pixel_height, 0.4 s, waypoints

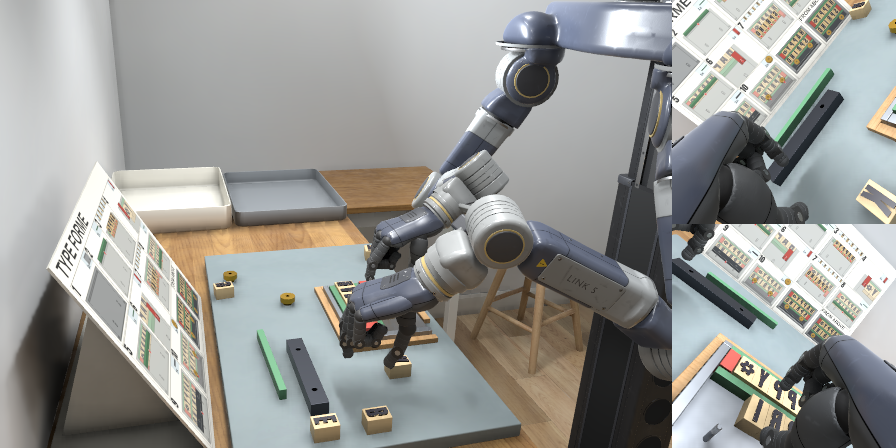R 95 437 902, -25 97 -8, -92 -26 -28, 24, tips 15 20 125, 14 74 126, 6 43 70, -10 41 61, -22 40 55. L 55 432 684, -13 99 3, 98 14 -17, 24, tips 15 -20 124, 15 -74 126, 7 -44 74, -10 -40 66, -22 -39 59. Base. Camera 518, 1 35 94, 100 -3 0

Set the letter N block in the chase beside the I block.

R384271081501468498501t500500500i500499500m500500504r500500503l500500503 L368351087500500500499t500500500i500500500m500500499r500500500l500500499 B500500500
